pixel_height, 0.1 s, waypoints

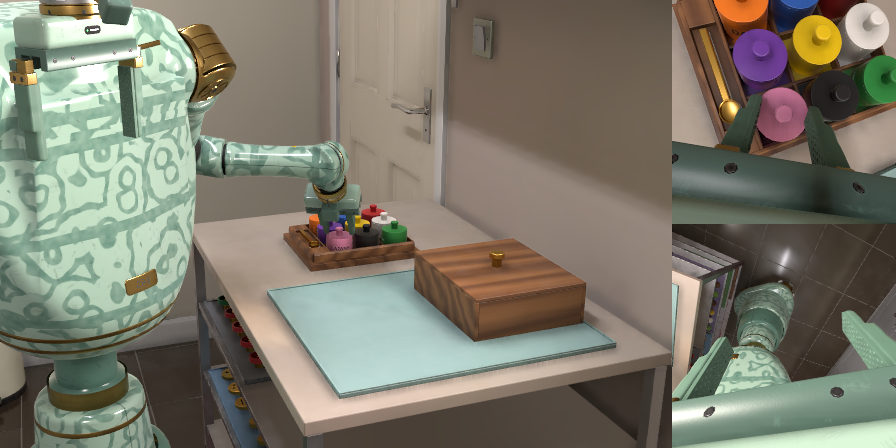R -254 191 854, 0 100 0, -57 0 -82, 110. L 1 594 1747, 12 83 55, 98 -1 -20, 44. Base. Camera 670, 0 32 95, 100 1 0

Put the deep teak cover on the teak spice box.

R085135479500500500500 L339216100500500500500 B500500500
